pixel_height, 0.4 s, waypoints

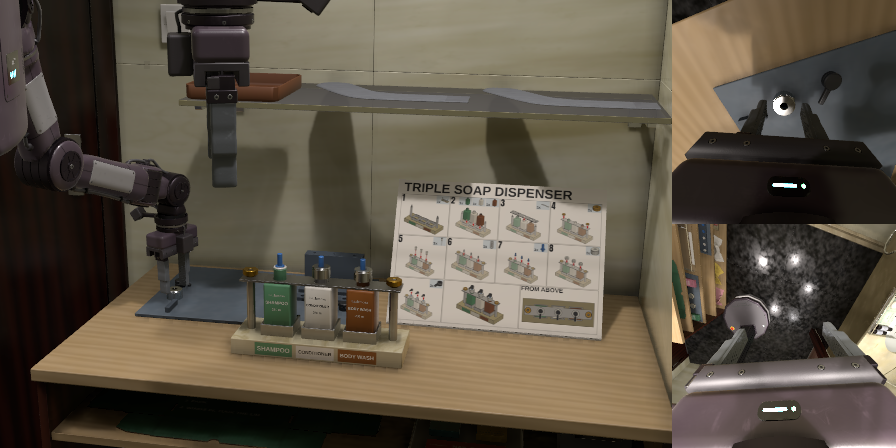R -104 183 852, 0 100 0, 16 0 -99, 110. L -339 680 1901, 1 100 0, 54 0 84, 49. Base. Camera 721, 0 28 96, 100 -1 0

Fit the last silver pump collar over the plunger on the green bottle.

R221157538500500500500 L174291023500501499500 B501500500
